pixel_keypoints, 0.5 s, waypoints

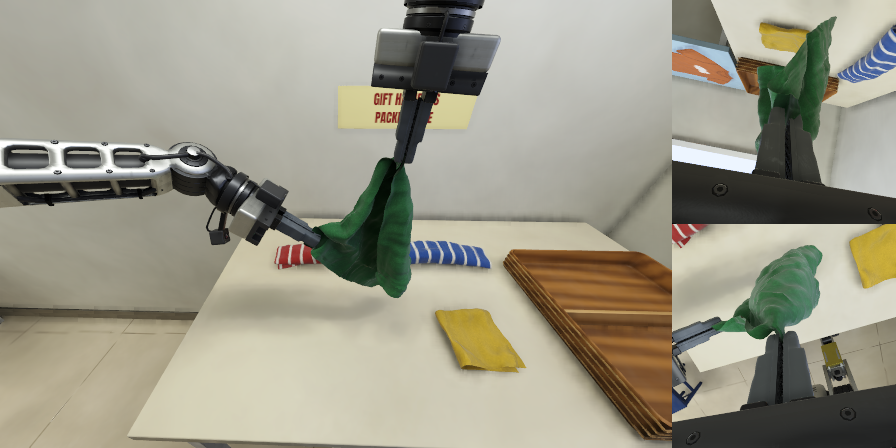R 91 -96 297, -6 77 63, 99 14 -8, 2. L -41 24 390, 82 50 27, 7 -57 82, 2. Base. Head 0 35. Camera 522, 0 -81 -58

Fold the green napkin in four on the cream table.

R600231519561400507572401524 L401443438465504469463513479 B500500500 E499500
